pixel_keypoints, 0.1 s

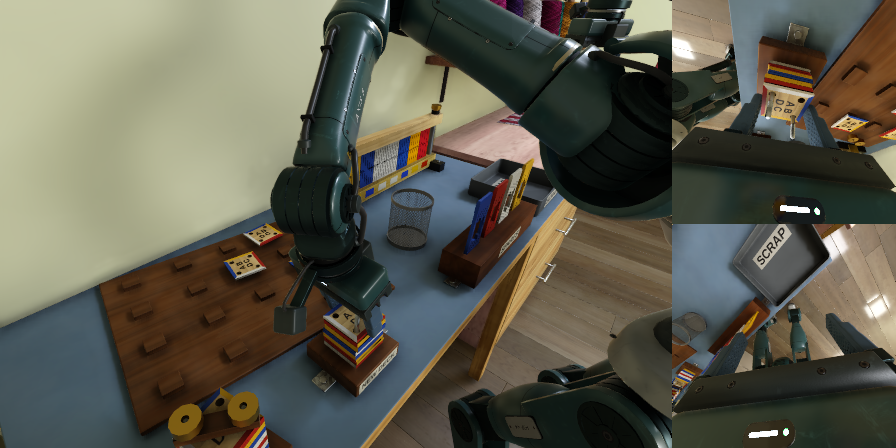R 515 -295 739, -2 84 53, 96 -14 25, 110. L 23 118 465, 21 67 72, -73 -38 57, 59. Base. Camera 439, 2 -84 -53

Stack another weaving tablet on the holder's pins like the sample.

R764194500 L498551500492604509545660491 B500500500
